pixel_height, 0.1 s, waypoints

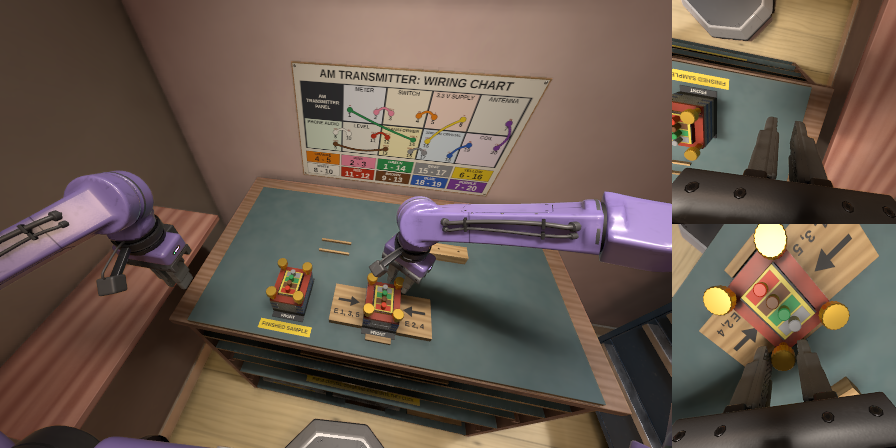R 150 553 318, 0 100 0, -71 0 70, 30. L -309 460 270, 0 100 0, -98 0 19, 17. Base. Head 5 48. Camera 662, 0 74 67, 100 0 0

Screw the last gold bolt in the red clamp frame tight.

R399280108500368500500 L178278202500500501500 B500500500 E499500
